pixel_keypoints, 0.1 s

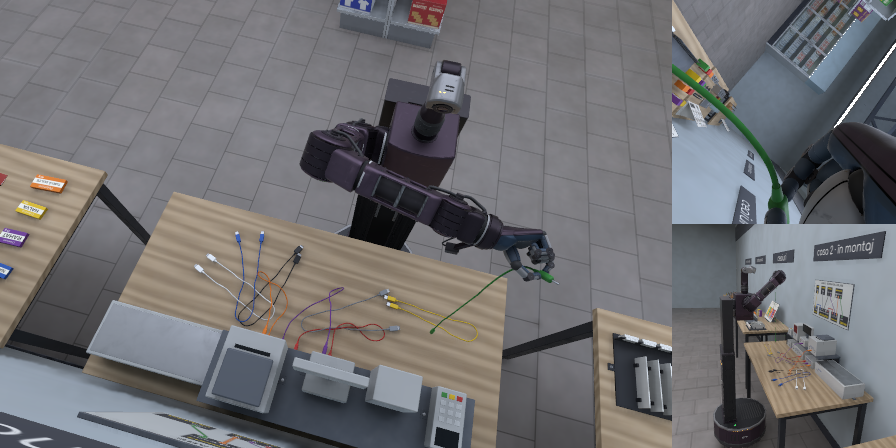R 375 94 712, 50 83 -26, 86 -44 27, 2, tips 16 28 91, 16 47 92, 6 38 53, -8 36 47, -18 35 42. Base. Camera 2210, 6 -43 -90

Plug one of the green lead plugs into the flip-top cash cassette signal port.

R668494500705580501712573499t503523484i506477479m500500500r500500500l500500500 B507478501
